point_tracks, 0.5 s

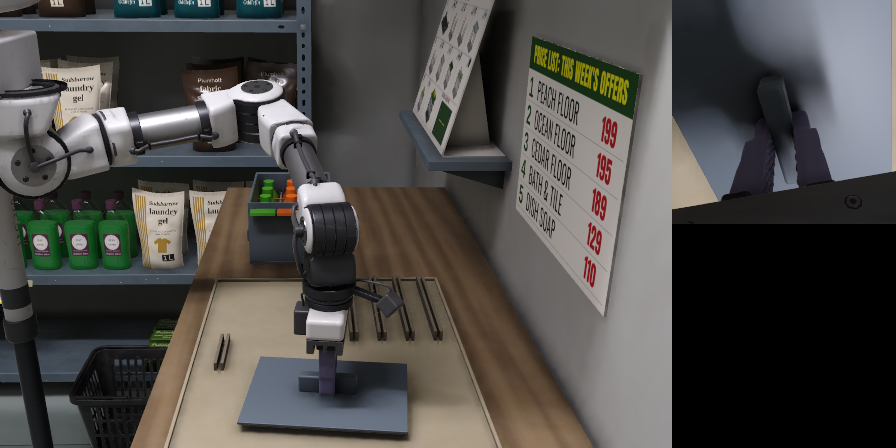R -11 216 997, -1 94 34, -9 34 -94, 16. Base. Camera 587, 1 -94 -34
0: (327.9, 301.4, 0.956)
1: (328.2, 373.3, 1.013)
2: (325.7, 387.4, 0.980)
base: (0.000, 0.000, 0.000)

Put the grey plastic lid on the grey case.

0: (327.4, 229.2, 0.928)
1: (327.5, 310.0, 0.978)
2: (325.8, 316.8, 0.960)
